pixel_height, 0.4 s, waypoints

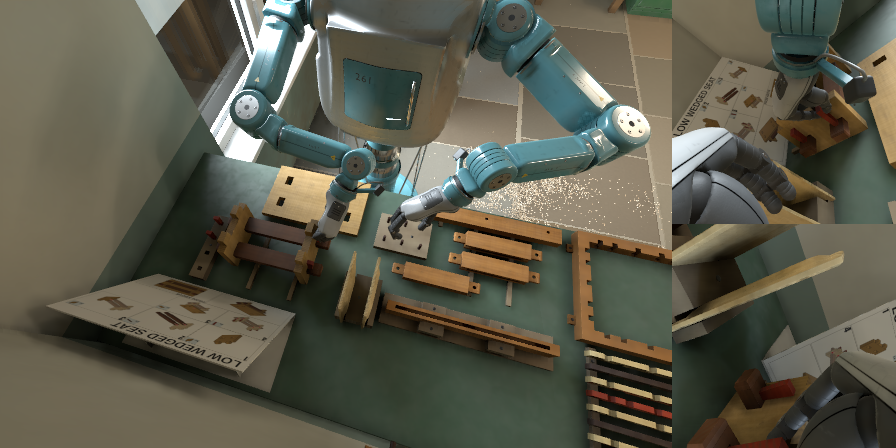R -80 752 340, -45 89 7, -28 -7 -96, 0, tips 14 35 124, 16 55 126, 7 45 63. L 137 668 311, -7 99 -12, 97 10 23, 43, tips 15 -18 124, 21 -75 125, 4 -75 125. Base. Camera 860, -4 90 44, 100 5 0

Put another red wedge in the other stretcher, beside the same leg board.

R319236086500502499501t504526489i505473487m500500501 L409228193t500500500i500501500m500501500 B500500500
